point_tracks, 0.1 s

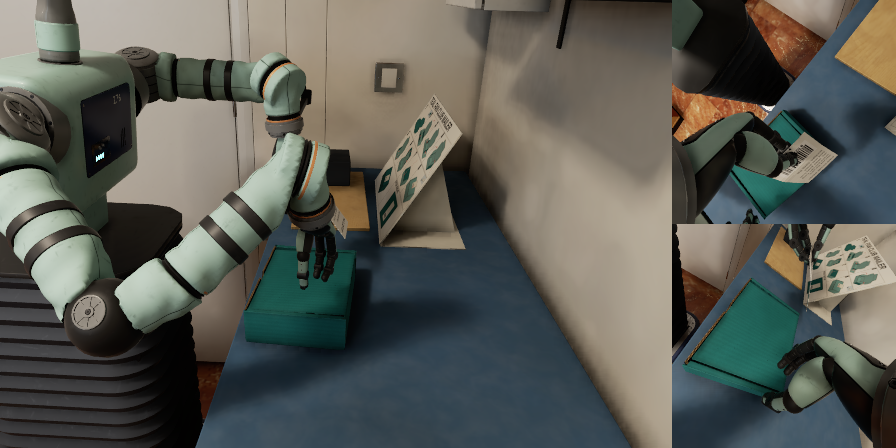R -36 80 767, -11 96 24, 43 -17 89, 37, tips 13 15 104, 18 64 105, 3 64 106. L -46 -62 923, 67 69 26, 73 -58 -35, 0, tips 13 -34 104, 18 -40 105, 3 -40 105. Base. Camera 1382, 2 -91 -42
0: (320.1, 198.9, 0.738)
1: (302.5, 281.1, 0.742)
2: (320.1, 271.1, 0.793)
3: (0.013, 0.015, 0.104)
4: (0.018, 0.064, 0.105)
5: (0.003, 0.064, 0.106)
10: (262.9, 140.8, 0.892)
11: (313.5, 185.7, 0.920)
12: (305.7, 192.3, 0.927)
13: (0.013, -0.034, 0.104)
14: (0.018, -0.040, 0.105)
15: (0.003, -0.040, 0.105)
base: (0.000, 0.000, 0.000)

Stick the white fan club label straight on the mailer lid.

0: (320.0, 198.9, 0.738)
1: (302.5, 281.1, 0.742)
2: (320.0, 271.2, 0.792)
5: (0.003, 0.065, 0.105)
10: (260.0, 156.0, 0.851)
11: (313.4, 202.4, 0.877)
12: (305.3, 209.3, 0.884)
13: (0.019, -0.067, 0.082)
14: (0.014, -0.015, 0.089)
15: (0.004, -0.027, 0.097)
